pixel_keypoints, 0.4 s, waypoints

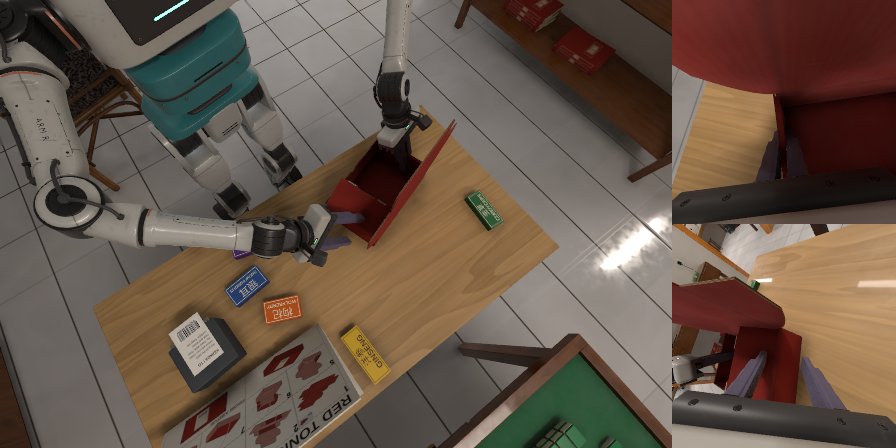R 41 14 786, 66 -5 75, -44 78 44, 63. L 202 -172 907, 29 51 81, -59 76 -26, 9. Base. Camera 1600, -1 -33 -94

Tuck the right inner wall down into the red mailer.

R494490505531472517513516507 L563369513565416514569409512 B500500500
